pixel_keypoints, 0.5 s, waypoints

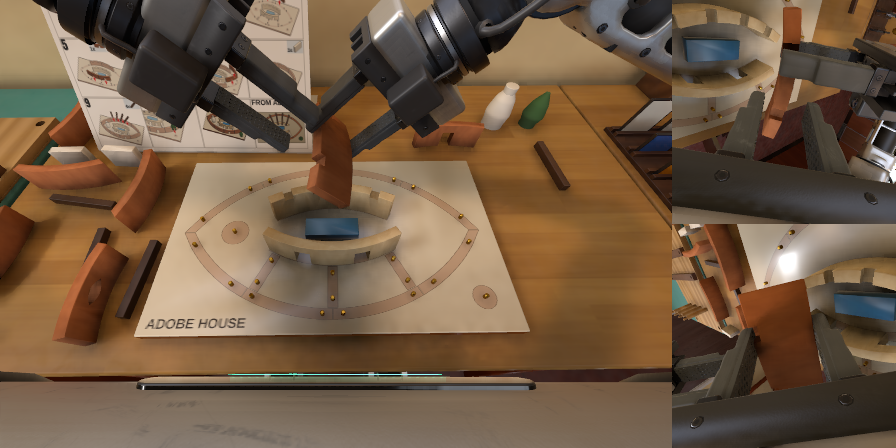R -1 -101 302, -71 38 60, 71 37 61, 47. L -43 -94 252, 71 37 60, 71 -35 -62, 34. Base. Head 0 58. Camera 373, 0 -53 -85

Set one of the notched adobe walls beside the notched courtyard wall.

R596245500480342510515386490 L380273642509372617474411603 B500500500
